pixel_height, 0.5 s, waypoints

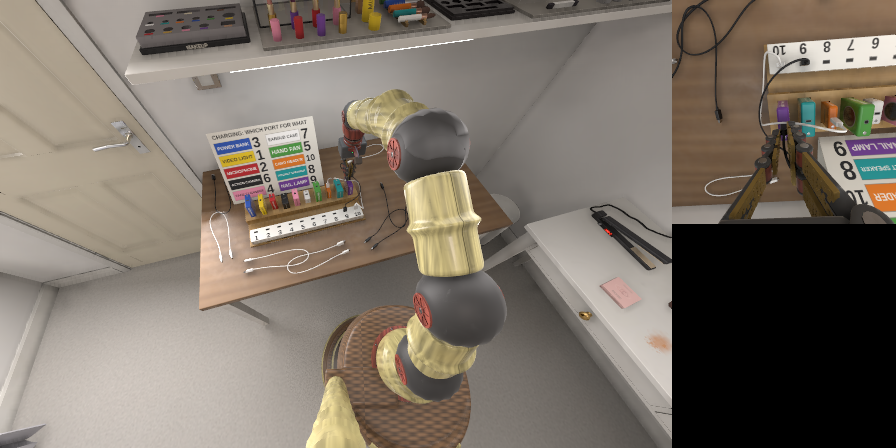R 55 691 653, -2 100 9, -97 0 -25, 9. Base. Camera 831, 0 86 51, 100 0 0

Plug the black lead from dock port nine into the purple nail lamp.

R348174128500500500491 B500500500
